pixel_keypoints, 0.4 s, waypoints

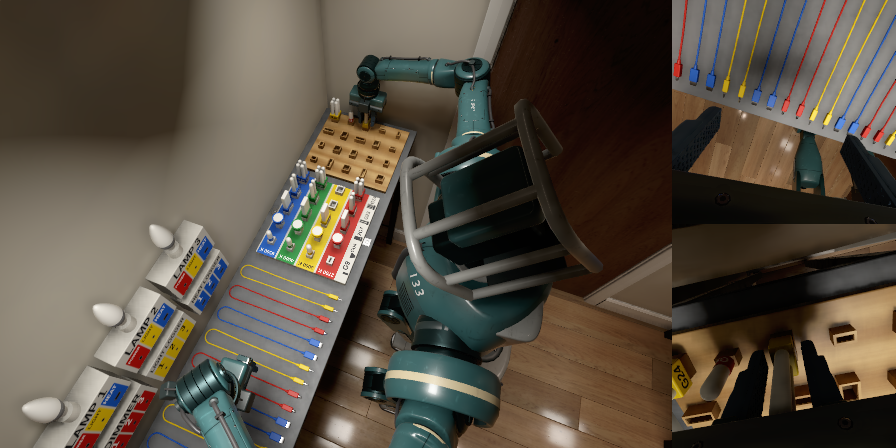R 104 -349 1326, 3 49 87, 93 31 -21, 32. L -183 337 750, 4 48 87, 27 -85 46, 110. Base. Camera 1045, -4 -48 -87

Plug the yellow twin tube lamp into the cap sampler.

R531303500527344498533346503 B500500500
